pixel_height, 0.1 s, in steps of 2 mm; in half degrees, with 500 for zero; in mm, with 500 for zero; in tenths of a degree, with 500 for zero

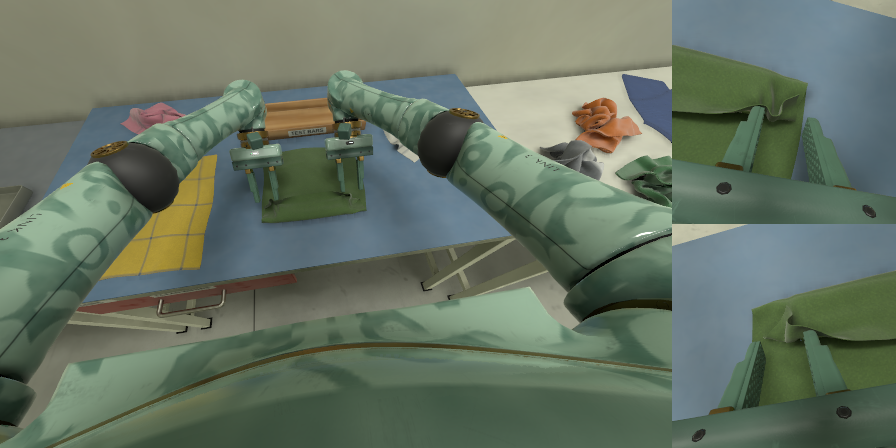R 40 468 364, 10 76 -64, -99 0 -15, 36. L -176 469 331, 10 76 -64, -99 0 -15, 36. Base. Camera 1366, 0 88 47, 100 0 0

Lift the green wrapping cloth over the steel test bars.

R350181452505500501501 L265192451504500501501 B500500500
